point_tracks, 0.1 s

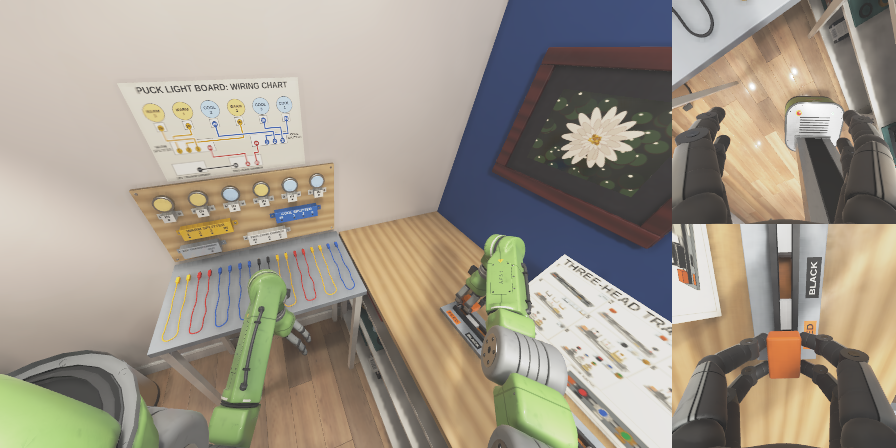R 459 269 764, 0 79 61, -93 23 -29, 29, tips 18 -22 146, 18 23 146, -18 23 146, -18 -22 146. L -160 347 673, 0 78 62, 98 14 -17, 126, tips 18 74 147, 18 -74 147, -18 -74 147, -18 74 147. Base. Camera 771, 0 -79 -62
0: (483.7, 279.6, 0.690)
1: (474.8, 299.6, 0.771)
2: (463.9, 304.2, 0.757)
3: (0.018, -0.022, 0.146)
4: (0.018, 0.023, 0.146)
5: (-0.018, 0.023, 0.146)
6: (-0.018, -0.022, 0.146)
10: (275.2, 317.5, 0.599)
11: (304.9, 343.9, 0.661)
12: (259.5, 332.9, 0.686)
13: (0.018, 0.074, 0.147)
14: (0.018, -0.074, 0.147)
15: (-0.018, -0.074, 0.147)
16: (-0.018, 0.074, 0.147)
base: (0.000, 0.000, 0.000)

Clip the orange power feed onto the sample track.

0: (482.9, 280.5, 0.693)
1: (472.5, 301.0, 0.771)
2: (464.9, 304.2, 0.762)
3: (0.018, 0.010, 0.129)
4: (0.018, -0.023, 0.118)
5: (-0.018, -0.023, 0.118)
6: (-0.018, 0.023, 0.119)
10: (275.1, 318.5, 0.601)
11: (304.7, 344.8, 0.663)
12: (259.4, 333.8, 0.688)
